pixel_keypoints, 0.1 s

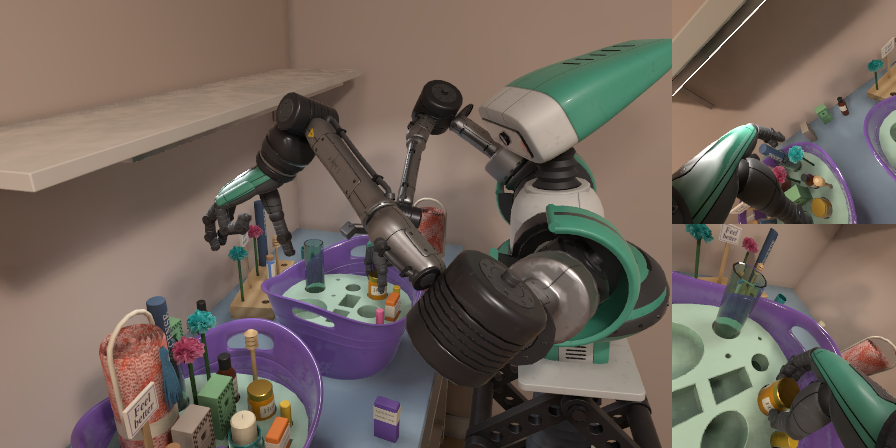R 93 129 1117, 2 93 38, -20 -37 91, 35, tips 15 21 124, 24 71 125, 6 71 125, -10 43 56, -22 41 51. L -126 31 755, 2 93 37, 95 10 -30, 96, tips 15 12 123, 24 -105 124, 6 -106 125, -10 -40 66, -22 -39 60. Base. Camera 684, -2 -93 -37

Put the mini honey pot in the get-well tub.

R541515502543594508538582496t502516496i499491498m500492498r500500500l500500500 L409414500t500500500i500500500m500500500r500500501l500500500 B500500500
